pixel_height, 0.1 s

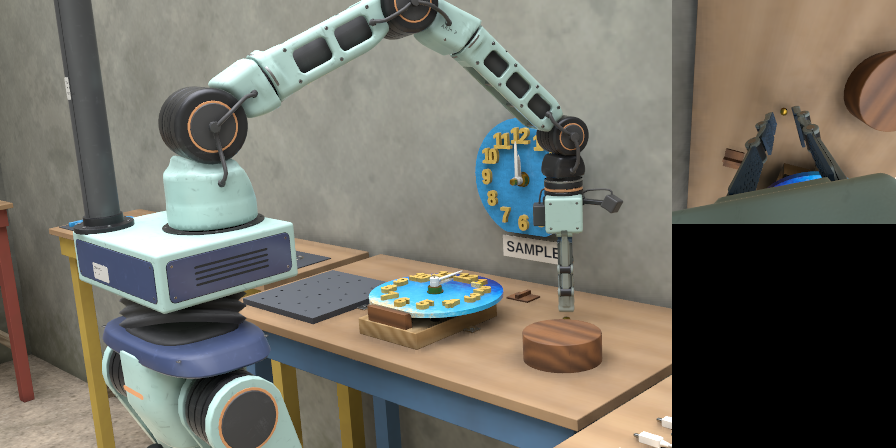R 360 486 1490, 0 100 0, -25 0 -97, 30. Base. Camera 535, -2 21 98, 100 8 0

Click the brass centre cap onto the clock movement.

R565301037 B500500500
